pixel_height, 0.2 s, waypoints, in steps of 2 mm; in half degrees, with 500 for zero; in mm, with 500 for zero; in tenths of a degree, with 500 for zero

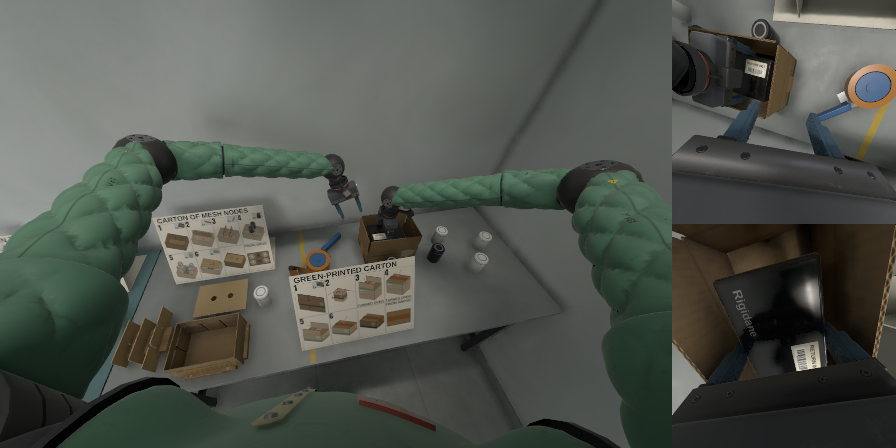R 213 765 640, 0 100 0, 14 0 -99, 100. L 60 635 644, 36 93 -12, -93 34 -13, 66. Base. Camera 1675, 0 74 67, 100 0 0

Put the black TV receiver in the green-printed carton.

R382237438500500500492 L350211520
